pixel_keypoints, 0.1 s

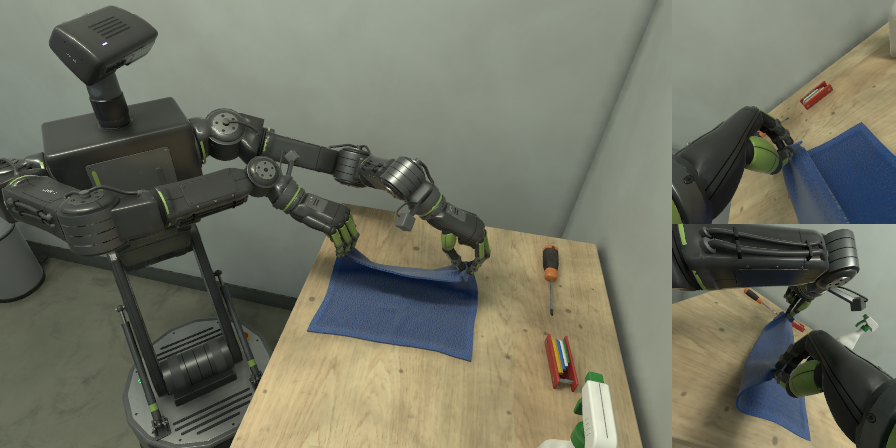R 15 39 956, 32 74 60, 90 -4 -43, 0, tips 16 42 122, 22 58 126, 4 56 125, -12 51 122, -28 53 109. L 256 83 904, 20 81 56, -94 -1 35, 0, tips 16 -41 122, 23 -57 125, 6 -56 124, -10 -43 56, -22 -42 51. Camera 1655, -1 -77 -63

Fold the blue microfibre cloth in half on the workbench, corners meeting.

R489480479502546481511545482t501513495i499488496m500496498r500500500l500500500 L630507483623579486638580485t501487495i499508497m499505498r500500500l501501501
